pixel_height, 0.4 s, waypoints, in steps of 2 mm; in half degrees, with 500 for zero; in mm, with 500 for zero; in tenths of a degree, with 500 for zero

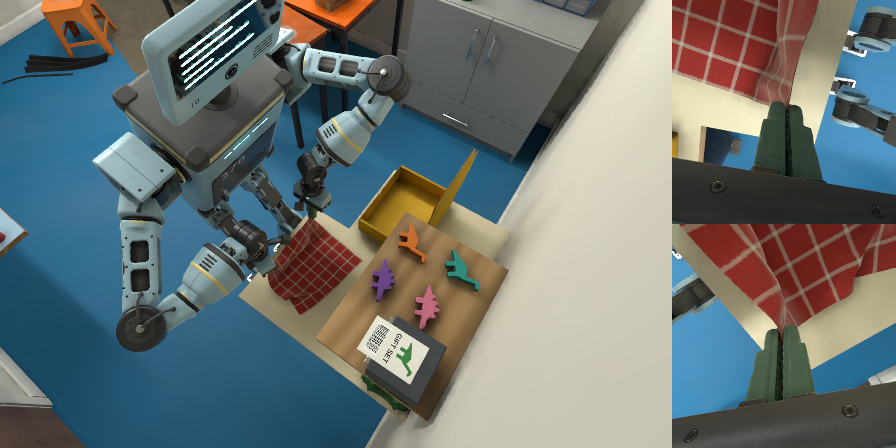R -242 1071 412, 4 100 -2, 55 -4 -84, 2. L -113 1072 595, -8 98 -16, -81 3 59, 2. Base. Camera 1936, -3 89 46, 100 3 0

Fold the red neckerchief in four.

R267268434500500500498 L312214434500500500501 B500500500
